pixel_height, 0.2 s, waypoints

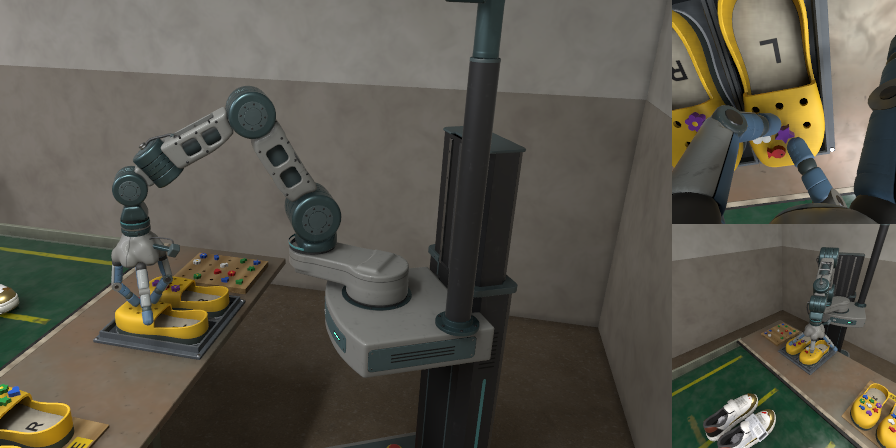R -415 651 1157, 0 100 0, -94 0 -35, 17, tips 0 -18 157, 120 0 142, 0 18 157, -120 0 141. Base. Camera 722, 1 37 93, 100 -2 0

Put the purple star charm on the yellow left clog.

R144298069500500500501t500499500i500500499m500501500r500500500 B500500500
